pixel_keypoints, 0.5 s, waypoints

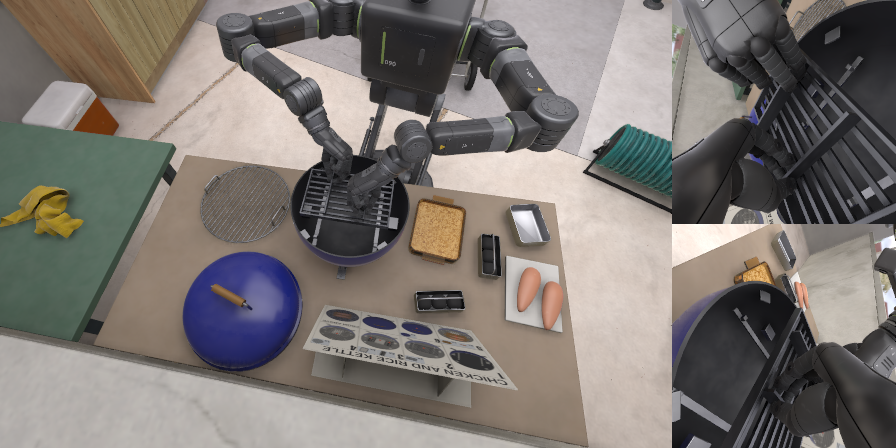R -7 -126 891, -17 82 54, 97 23 -5, 0, tips 16 39 124, 24 52 125, 7 52 125, -10 43 56, -22 42 51. L 73 -37 845, 5 80 60, 98 7 -17, 0, tips 14 -39 124, 25 -52 125, 6 -52 126, -10 -43 56, -22 -41 51. Base. Camera 973, -3 -45 -89

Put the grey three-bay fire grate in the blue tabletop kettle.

R506394586496449580502452580t504531484i497489495m498483489r500500500l501500500 L527440590532495581522495583t499469484i497509496m499517491r500501500l501501501 B500500500
